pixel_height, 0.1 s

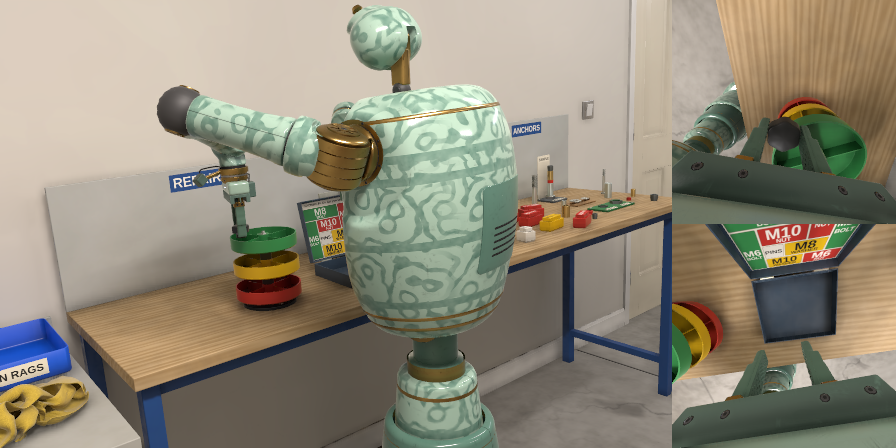R 22 290 1727, 0 100 0, 77 -1 64, 48. L -254 313 1477, 0 100 0, -31 1 95, 40. Base. Camera 532, -2 21 98, 100 8 0

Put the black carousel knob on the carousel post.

R351194242 L251218232500498500490 B500500500
